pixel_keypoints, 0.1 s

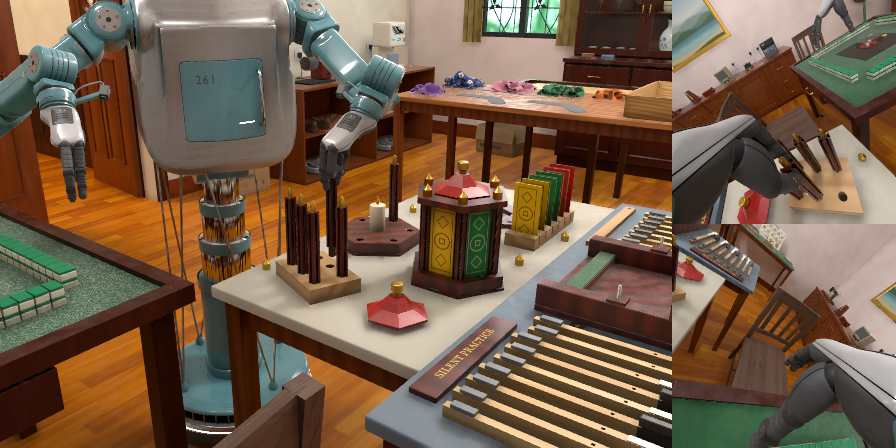R -461 -71 1122, 1 94 34, 37 32 -87, 96, tips 15 -12 123, 21 106 124, 4 106 125. L -10 -82 1208, -17 88 44, 52 -30 80, 9, tips 15 -28 125, 15 -60 126, 7 -44 67. Base. Camera 544, -1 -94 -34

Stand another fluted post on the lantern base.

R233339500 L514314504505403501500406507t501490498i502509497m500500498 B500500500
